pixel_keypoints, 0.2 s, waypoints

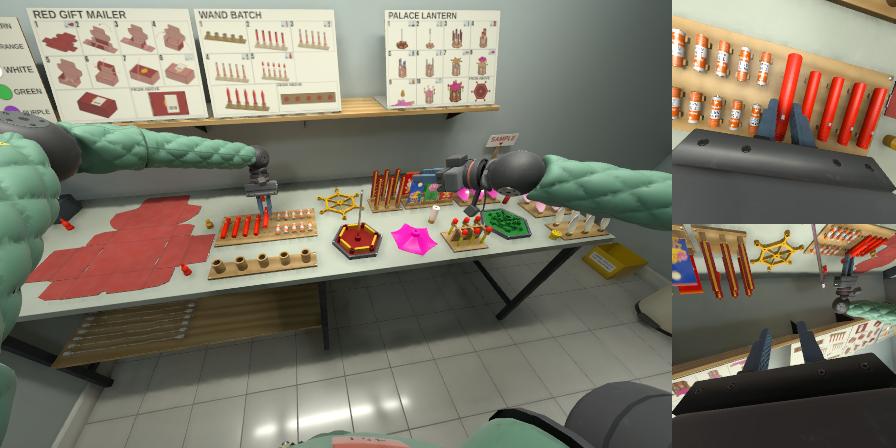R 237 -132 613, -57 -16 81, -78 42 -47, 36. L -272 -42 874, 6 94 33, -99 11 -12, 19. Base. Camera 613, 0 -74 -67

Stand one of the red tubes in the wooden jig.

R631424497591422499579432499 L427435435430481462435481460 B500500500
